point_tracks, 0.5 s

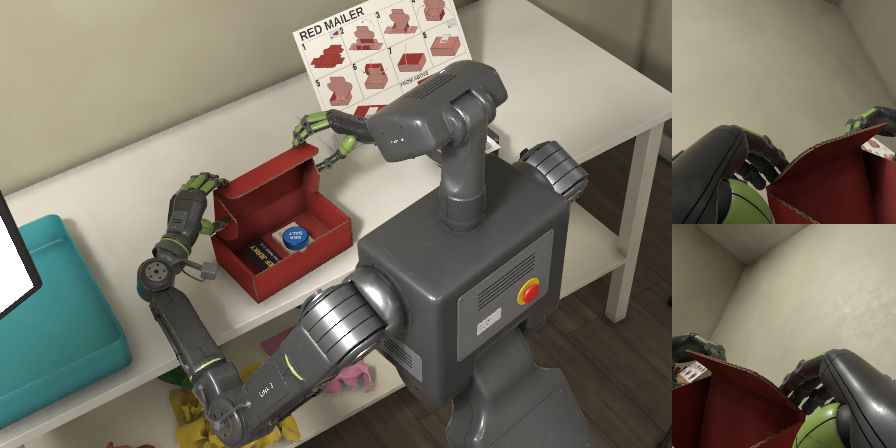R -54 -141 1853, -79 58 19, -59 -65 -48, 55, tips 15 9 125, 21 80 126, 4 78 125, -13 78 122, -27 80 109. L -217 -43 1775, 49 -22 85, 6 97 22, 55, tips 14 -9 124, 21 -80 126, 4 -79 125, -12 -79 121, -27 -81 109. Base. Camera 1391, -9 -71 -69
0: (355.8, 116.3, 1.830)
1: (319.2, 165.2, 1.871)
2: (296.4, 139.2, 1.835)
3: (0.015, 0.009, 0.125)
4: (0.021, 0.080, 0.126)
5: (0.004, 0.078, 0.125)
6: (-0.013, 0.078, 0.122)
7: (-0.027, 0.080, 0.109)
10: (182.2, 213.6, 1.673)
11: (223.2, 219.5, 1.783)
12: (219.8, 180.9, 1.766)
13: (0.014, -0.009, 0.124)
14: (0.021, -0.080, 0.126)
15: (0.004, -0.079, 0.125)
16: (-0.012, -0.079, 0.121)
17: (-0.027, -0.081, 0.109)
base: (0.000, 0.000, 0.000)

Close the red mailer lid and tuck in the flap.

0: (377.8, 146.9, 1.822)
1: (334.9, 188.0, 1.857)
2: (325.7, 179.2, 1.836)
3: (0.017, 0.045, 0.117)
4: (0.021, 0.062, 0.122)
5: (0.004, 0.070, 0.123)
6: (-0.013, 0.075, 0.122)
7: (-0.027, 0.076, 0.109)
10: (203.7, 249.3, 1.665)
11: (240.9, 243.1, 1.772)
12: (243.0, 227.2, 1.762)
13: (0.017, -0.045, 0.117)
14: (0.020, -0.062, 0.123)
15: (0.005, -0.070, 0.123)
16: (-0.012, -0.074, 0.121)
17: (-0.027, -0.076, 0.109)
